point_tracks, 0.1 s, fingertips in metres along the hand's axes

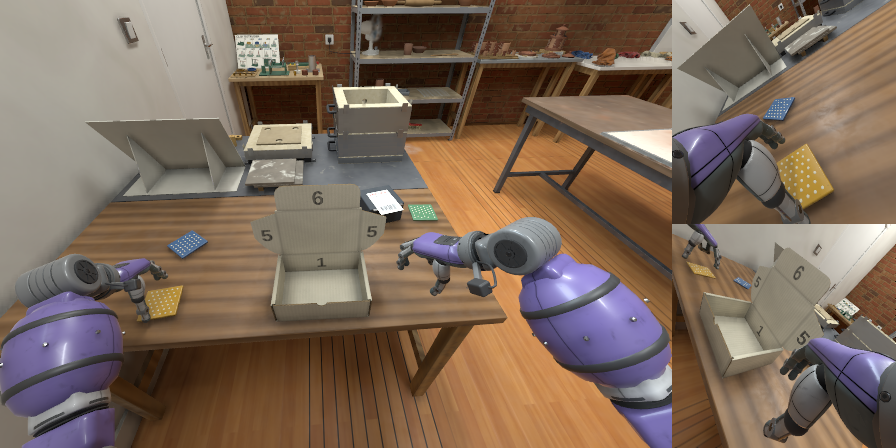R 176 111 551, -6 70 71, -62 -59 53, 67, tips 15 6 124, 24 88 126, 6 88 125, -10 40 66. L -426 165 603, 0 75 66, 22 65 -73, 96, tips 15 10 124, 23 -103 125, 6 -103 125, -10 -40 66. Base. Head -4 42. Camera 1313, 0 -75 -67
0: (436.6, 238.1, 0.466)
1: (434.4, 289.8, 0.528)
2: (402.4, 261.6, 0.574)
3 thumb: (0.015, 0.006, 0.124)
4 index: (0.024, 0.088, 0.126)
5 middle: (0.006, 0.088, 0.125)
6 ring: (-0.010, 0.040, 0.066)
10: (124.3, 260.0, 0.524)
11: (144.2, 316.3, 0.561)
12: (159.3, 274.0, 0.646)
13 thumb: (0.015, 0.010, 0.124)
14 index: (0.023, -0.103, 0.125)
15 middle: (0.006, -0.103, 0.125)
16 ring: (-0.010, -0.040, 0.066)
base: (0.000, 0.000, 0.000)
head: (-0.075, 0.729)

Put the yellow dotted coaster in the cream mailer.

0: (436.5, 237.9, 0.466)
1: (434.3, 289.7, 0.528)
2: (402.3, 261.5, 0.574)
4 index: (0.023, 0.088, 0.126)
6 ring: (-0.010, 0.040, 0.065)
10: (131.8, 267.4, 0.542)
11: (149.9, 321.5, 0.579)
12: (164.9, 279.5, 0.665)
14 index: (0.023, -0.104, 0.126)
15 middle: (0.006, -0.104, 0.125)
16 ring: (-0.010, -0.040, 0.067)
